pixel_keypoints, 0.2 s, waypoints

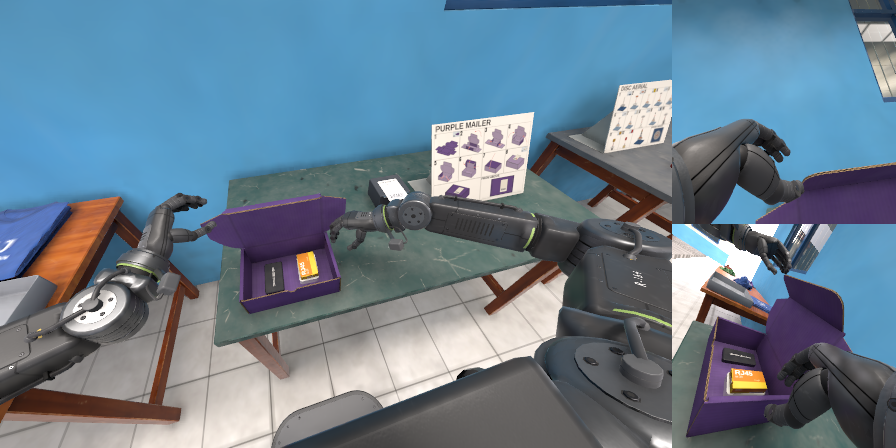R 17 48 580, -36 66 66, -87 -49 2, 33, tips 13 17 105, 18 62 106, 3 62 105, -10 62 102, -23 64 92. L -256 -20 438, 43 -28 86, 37 92 11, 33, tips 13 -16 105, 18 -62 105, 3 -62 105, -11 -63 102, -23 -64 92. Base. Camera 1374, 0 -68 -74

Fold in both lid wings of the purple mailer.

R535469511518529495501507503t500500500i501500500m500501500r500500500l500500500 L280502550363499521353469542t500500500i500500500m501502500r500499500l500500500 B500500500
